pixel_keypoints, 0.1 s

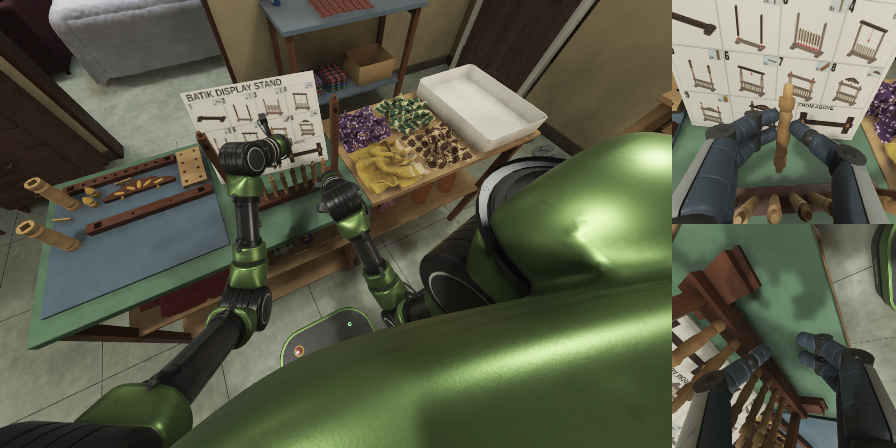R -45 -82 736, -25 17 95, 4 98 -17, 28, tips 0 -23 145, 12 22 147, -12 22 147. L -194 -246 698, -26 -38 89, 95 -28 16, 11, tips 0 14 145, 12 -13 147, -12 -14 146. Base. Head -26 61. Camera 673, 0 -48 -88

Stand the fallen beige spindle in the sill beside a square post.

R494443500485449501486474499t500500500i500500500m500500500 L432407457434379434427380434t500489496i500511496m500508497 E500500
